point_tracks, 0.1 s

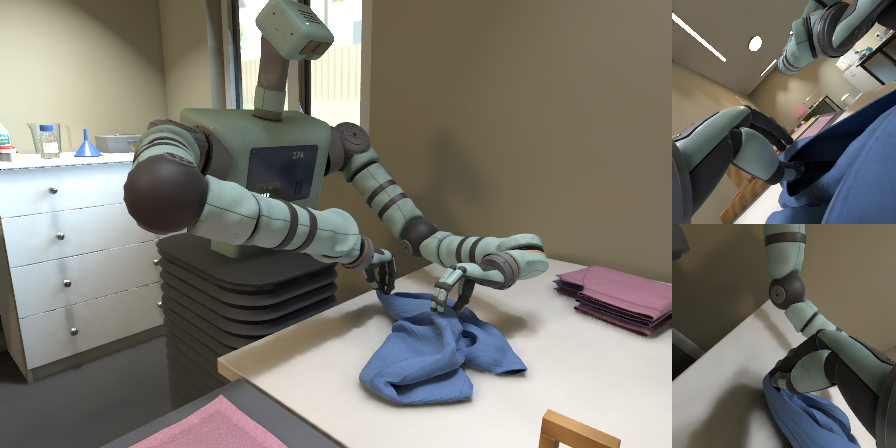R 92 128 852, 22 88 43, 71 -45 54, 0, tips 14 35 105, 18 42 105, 3 40 107. L 170 138 689, -57 78 -24, 56 59 58, 24, tips 13 -20 104, 18 -57 105, 4 -58 105. Base. Camera 366, 1 -97 -23
0: (370.4, 235.3, 0.801)
1: (378.6, 291.0, 0.847)
2: (385.2, 285.6, 0.858)
3: (0.014, 0.035, 0.105)
4: (0.018, 0.042, 0.105)
5: (0.003, 0.040, 0.107)
10: (479.6, 249.8, 0.718)
11: (448.2, 316.8, 0.702)
12: (436.5, 303.6, 0.676)
13: (0.013, -0.020, 0.104)
14: (0.018, -0.057, 0.105)
15: (0.004, -0.058, 0.105)
base: (0.000, 0.000, 0.000)

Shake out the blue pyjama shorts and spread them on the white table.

0: (370.5, 235.3, 0.801)
1: (378.6, 290.9, 0.847)
2: (385.3, 285.6, 0.858)
3: (0.017, 0.064, 0.088)
4: (0.015, 0.022, 0.095)
5: (0.005, 0.027, 0.099)
10: (480.7, 249.6, 0.718)
11: (448.4, 315.7, 0.700)
12: (438.6, 304.5, 0.678)
13: (0.013, -0.023, 0.104)
14: (0.018, -0.052, 0.105)
15: (0.004, -0.053, 0.105)
